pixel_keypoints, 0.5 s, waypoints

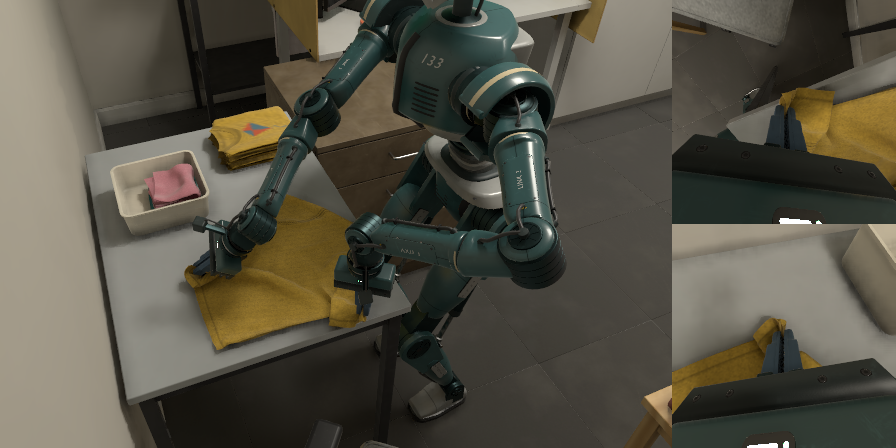R -295 95 1300, -68 44 59, -14 -86 48, 4. L 55 170 1214, 1 73 68, -97 -17 19, 3. Base. Camera 988, 0 -73 -68

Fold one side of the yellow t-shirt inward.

R392520499363563501363552499 L528563500522622500531624501 B500500500
